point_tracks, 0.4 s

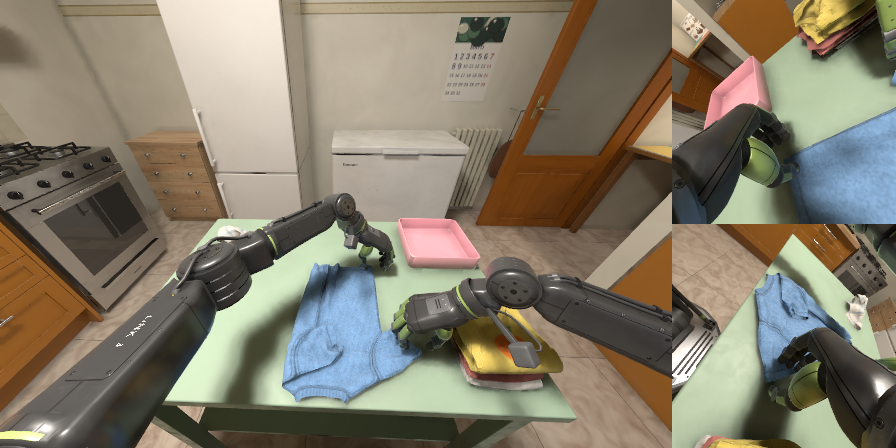R 170 249 467, 0 81 59, -99 -7 10, 34, tips 15 22 124, 21 71 125, 4 72 125, -12 72 122, -28 74 109. L 112 122 648, 0 81 59, -100 4 -5, 34, tips 15 -22 124, 21 -71 125, 4 -71 126, -12 -72 121, -28 -74 110. Base. Camera 1311, 0 -81 -58
0: (431.2, 309.1, 0.396)
1: (430.2, 344.2, 0.464)
2: (403.4, 340.9, 0.470)
3: (0.015, 0.022, 0.124)
4: (0.021, 0.071, 0.125)
5: (0.004, 0.072, 0.125)
6: (-0.012, 0.072, 0.122)
7: (-0.028, 0.074, 0.109)
10: (378.4, 232.7, 0.577)
11: (364.5, 265.7, 0.646)
12: (383.1, 264.8, 0.649)
13: (0.015, -0.022, 0.124)
14: (0.021, -0.071, 0.125)
15: (0.004, -0.071, 0.126)
16: (-0.012, -0.072, 0.121)
17: (-0.028, -0.074, 0.110)
base: (0.000, 0.000, 0.000)

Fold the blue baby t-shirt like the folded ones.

0: (430.1, 313.0, 0.401)
1: (429.1, 347.4, 0.468)
2: (402.7, 343.8, 0.474)
6: (-0.012, 0.071, 0.121)
7: (-0.027, 0.074, 0.109)
10: (377.4, 234.9, 0.585)
11: (363.8, 267.3, 0.654)
12: (382.1, 266.4, 0.657)
